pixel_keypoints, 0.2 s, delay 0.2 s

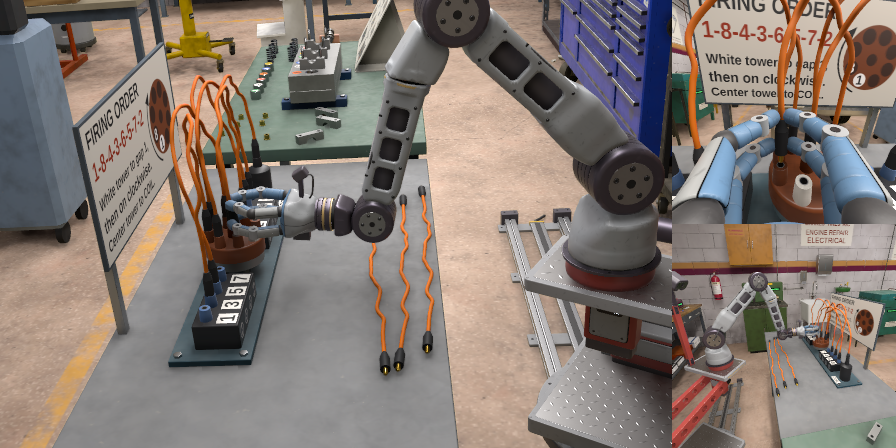R -181 -24 1497, -99 -4 13, 14 -50 85, 3, tips 18 -12 147, 18 7 148, -18 9 146, -18 -17 145. Base. Camera 773, -8 -90 -43

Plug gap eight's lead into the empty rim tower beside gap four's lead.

R466490503399489504401482501t500520490i500471483m500475486r500523490 B500500500
